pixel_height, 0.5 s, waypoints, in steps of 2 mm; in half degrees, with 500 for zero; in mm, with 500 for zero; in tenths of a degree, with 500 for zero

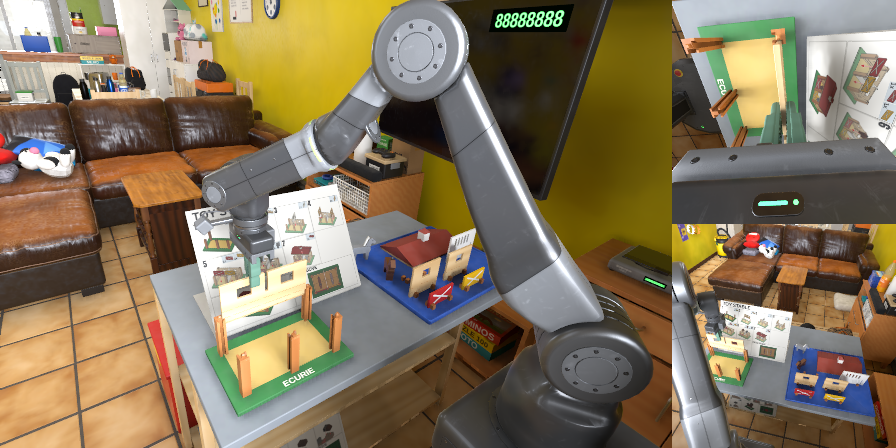R -147 446 631, 0 100 0, -58 0 81, 5. Base. Camera 1383, 3 44 90, 100 -6 0

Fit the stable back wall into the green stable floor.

R253304434500500500495 B500500500
